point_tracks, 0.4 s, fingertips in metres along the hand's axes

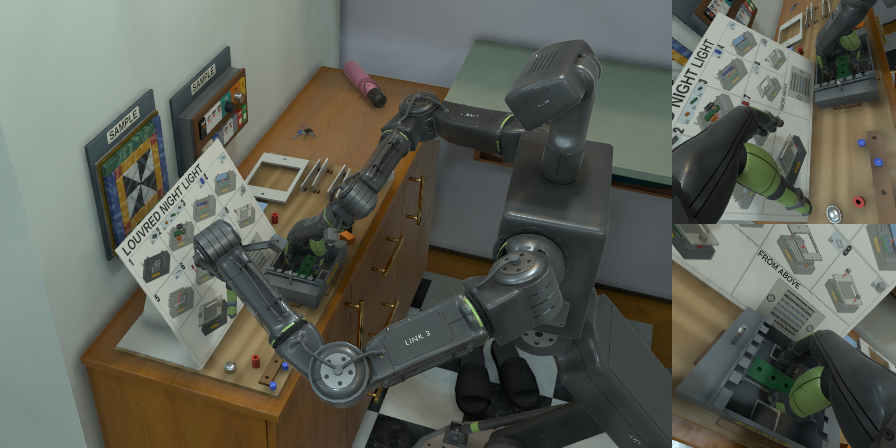R -67 92 1773, -3 80 59, -94 -23 26, 24, tips 16 26 124, 24 66 125, 7 65 125, -10 43 56, -22 42 51. L -200 125 1542, -1 80 60, 18 59 -78, 96, tips 15 12 123, 21 -106 124, 4 -106 125, -13 -107 122, -28 -104 102. Base. Camera 1181, 2 -80 -61
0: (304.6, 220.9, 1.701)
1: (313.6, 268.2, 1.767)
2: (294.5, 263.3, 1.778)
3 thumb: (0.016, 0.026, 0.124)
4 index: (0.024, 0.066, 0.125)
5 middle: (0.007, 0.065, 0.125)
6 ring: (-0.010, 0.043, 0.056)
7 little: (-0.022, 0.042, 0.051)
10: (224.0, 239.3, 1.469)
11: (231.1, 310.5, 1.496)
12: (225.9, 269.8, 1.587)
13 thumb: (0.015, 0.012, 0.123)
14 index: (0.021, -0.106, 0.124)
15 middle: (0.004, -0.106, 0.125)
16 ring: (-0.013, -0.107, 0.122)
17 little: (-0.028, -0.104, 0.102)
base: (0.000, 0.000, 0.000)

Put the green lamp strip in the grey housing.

0: (304.5, 221.3, 1.702)
1: (315.7, 269.1, 1.766)
2: (292.5, 263.1, 1.780)
3 thumb: (0.016, 0.022, 0.124)
4 index: (0.024, 0.070, 0.125)
5 middle: (0.007, 0.070, 0.125)
7 little: (-0.021, 0.041, 0.051)
10: (224.0, 239.1, 1.470)
11: (231.0, 310.3, 1.496)
12: (225.9, 269.7, 1.587)
